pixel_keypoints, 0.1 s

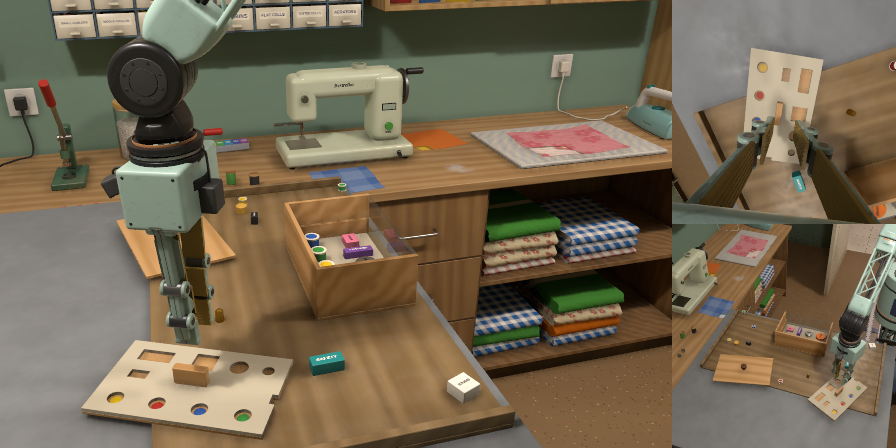R -197 130 879, 3 90 44, 18 -44 88, 35. Camera 622, 0 -90 -44

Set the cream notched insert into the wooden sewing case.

R341556502343687501359652501
